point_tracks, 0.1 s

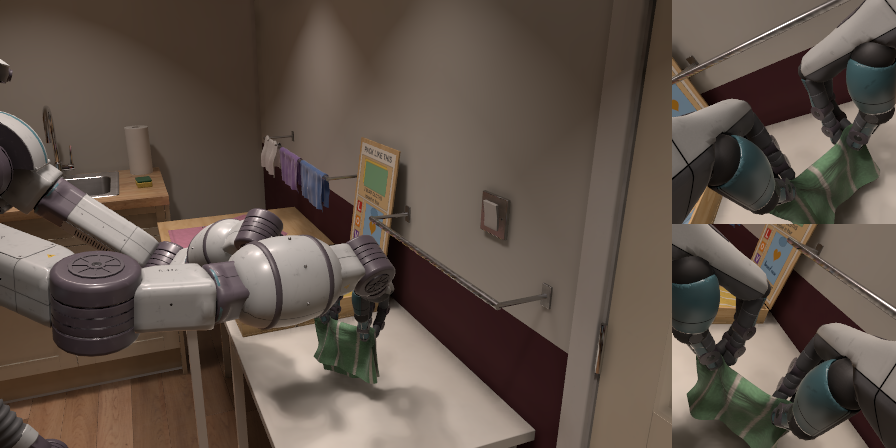R 67 223 1204, -7 89 44, 43 -37 82, 0, tips 21 45 154, 29 66 155, 6 65 154. L -16 199 1265, 17 95 27, -78 30 -55, 0, tips 21 -47 154, 28 -66 156, 7 -65 153. Base. Camera 1543, -1 -95 -31
0: (372.1, 279.9, 1.151)
1: (364.5, 330.4, 1.196)
2: (368.2, 325.4, 1.213)
3: (0.021, 0.045, 0.154)
4: (0.029, 0.066, 0.155)
5: (0.006, 0.065, 0.154)
10: (318.1, 262.4, 1.233)
11: (324.4, 314.1, 1.260)
12: (331.4, 310.6, 1.271)
13: (0.021, -0.047, 0.154)
14: (0.028, -0.066, 0.156)
15: (0.007, -0.065, 0.153)
base: (0.000, 0.000, 0.000)

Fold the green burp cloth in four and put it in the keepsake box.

0: (366.4, 269.5, 1.154)
1: (359.8, 319.5, 1.202)
2: (364.1, 314.7, 1.217)
3: (0.025, 0.075, 0.142)
4: (0.028, 0.046, 0.146)
5: (0.007, 0.057, 0.150)
10: (315.9, 251.6, 1.244)
11: (322.1, 303.1, 1.271)
12: (329.5, 299.9, 1.280)
13: (0.025, -0.077, 0.141)
14: (0.029, -0.043, 0.146)
15: (0.007, -0.058, 0.150)
